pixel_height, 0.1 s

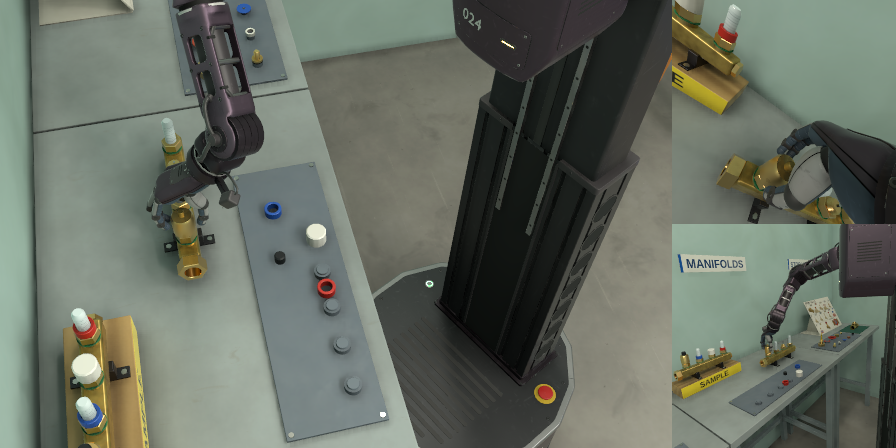R -230 1011 757, 1 100 1, -100 1 -2, 40, tips 12 13 104, 20 65 105, 5 66 106, -8 34 54, -18 33 48. Base. Camera 1123, 0 80 60, 100 0 0

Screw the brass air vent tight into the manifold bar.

R182219112499444501500t500500500i500500500m500501500r500500501l501499501 B500500500
